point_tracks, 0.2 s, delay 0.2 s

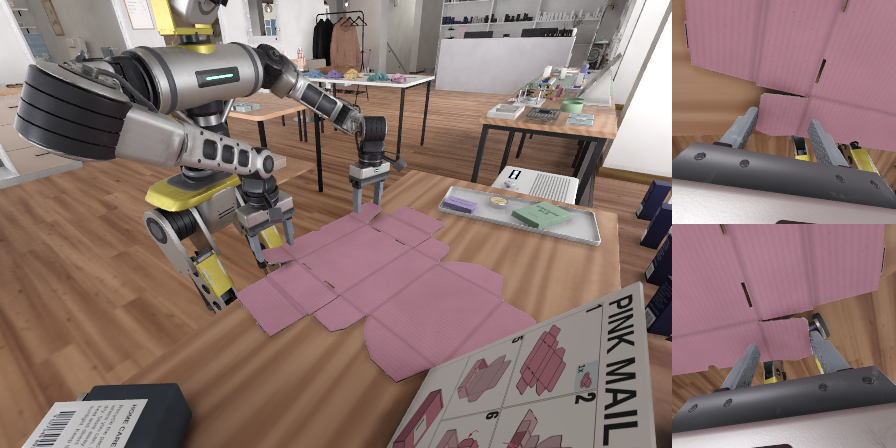R -140 54 709, 8 82 56, -75 42 -51, 71. L 88 -56 872, -2 87 48, -75 31 -59, 71. Base. Camera 1231, -3 -85 -52
0: (263.0, 201.6, 0.642)
1: (290.4, 237.9, 0.732)
2: (256.6, 256.0, 0.686)
10: (369.4, 162.2, 0.814)
11: (354.8, 207.7, 0.846)
12: (376.9, 199.2, 0.899)
base: (0.000, 0.000, 0.000)

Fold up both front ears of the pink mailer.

0: (272.2, 182.6, 0.638)
1: (299.1, 220.7, 0.729)
2: (266.4, 238.2, 0.684)
10: (362.4, 152.3, 0.782)
11: (346.9, 199.8, 0.812)
12: (370.3, 192.2, 0.865)
